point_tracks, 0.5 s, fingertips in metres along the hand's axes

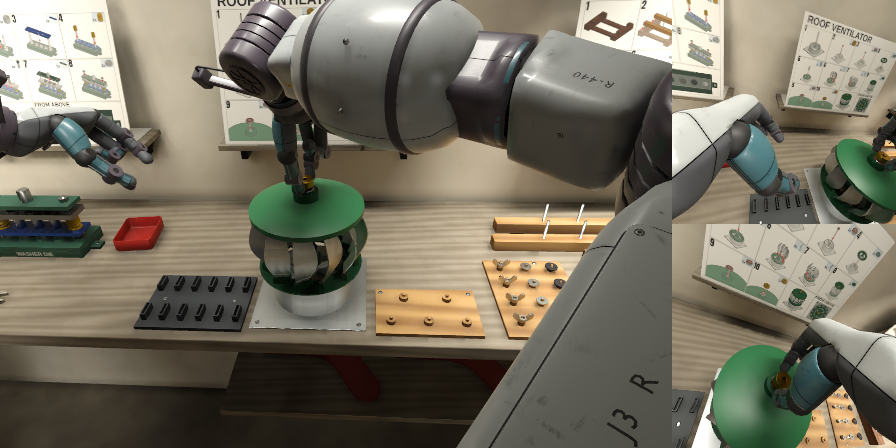R -52 -79 727, 2 83 55, 40 -51 76, 19, tips 20 31 153, 25 84 155, 9 56 87. L -334 -95 721, 73 55 41, 4 57 -82, 40, tips 21 -17 154, 21 -99 155, 9 -54 93. Base. Camera 574, -3 -84 -55
0: (299.3, 104.9, 0.661)
1: (298.6, 180.8, 0.712)
2: (309.1, 170.8, 0.742)
3 thumb: (0.020, 0.031, 0.153)
4 index: (0.025, 0.084, 0.155)
5 middle: (0.009, 0.056, 0.087)
10: (61.1, 118.4, 0.672)
11: (126.4, 173.9, 0.696)
12: (138.9, 157.3, 0.746)
13 thumb: (0.021, -0.017, 0.154)
14 index: (0.021, -0.099, 0.155)
15 middle: (0.009, -0.054, 0.093)
base: (0.000, 0.000, 0.000)

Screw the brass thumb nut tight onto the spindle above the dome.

0: (299.4, 104.9, 0.661)
1: (301.3, 178.4, 0.719)
2: (306.7, 173.2, 0.734)
3 thumb: (0.007, 0.047, 0.152)
4 index: (0.039, 0.069, 0.154)
10: (61.2, 118.4, 0.672)
11: (126.4, 173.9, 0.696)
12: (138.9, 157.3, 0.746)
14 index: (0.021, -0.100, 0.155)
